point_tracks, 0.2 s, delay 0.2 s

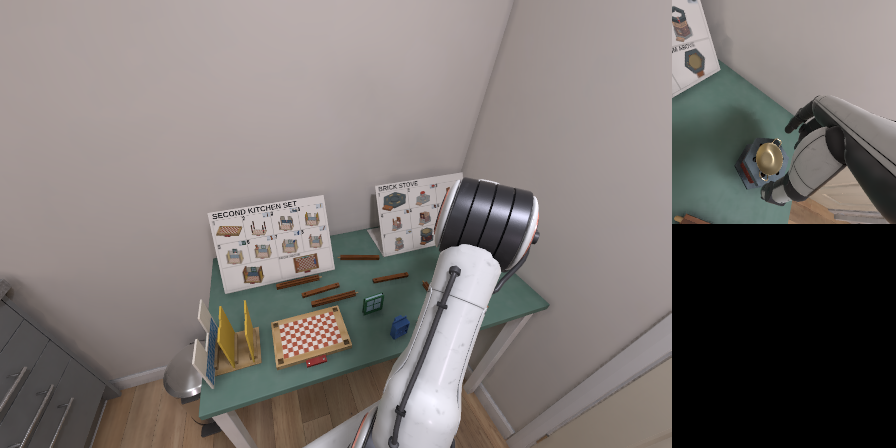R 484 154 907, 1 81 59, 96 -18 22, 73, tips 21 2 177, 21 131 178, 9 62 105, -14 57 94, -30 55 85. Base. Camera 797, 0 -80 -61
0: (488.1, 241.0, 0.836)
1: (465.0, 270.9, 0.897)
2: (487.9, 265.1, 0.917)
3: (0.021, 0.002, 0.177)
4: (0.021, 0.131, 0.178)
5: (0.009, 0.062, 0.105)
6: (-0.014, 0.057, 0.094)
7: (-0.030, 0.055, 0.085)
base: (0.000, 0.000, 0.000)

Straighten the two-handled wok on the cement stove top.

0: (492.4, 234.1, 0.767)
1: (466.5, 266.6, 0.829)
2: (491.3, 260.5, 0.849)
4: (0.021, 0.130, 0.178)
7: (-0.031, 0.056, 0.084)
